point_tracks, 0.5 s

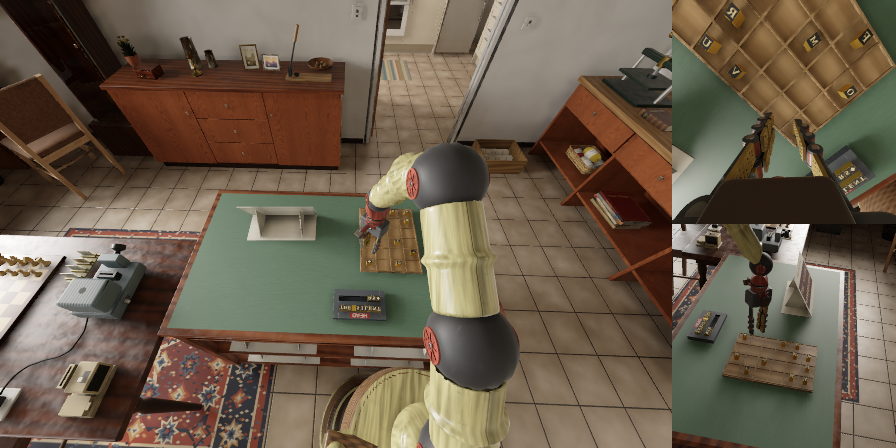R 136 89 1011, 0 60 80, 72 55 -42, 32. Base. Camera 943, 0 -59 -81
0: (372.7, 227.7, 0.916)
1: (364.1, 241.7, 1.022)
2: (374.2, 249.3, 1.000)
base: (0.000, 0.000, 0.000)

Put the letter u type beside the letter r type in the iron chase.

0: (371.4, 199.1, 1.002)
1: (362.2, 217.1, 1.100)
2: (374.2, 218.4, 1.096)
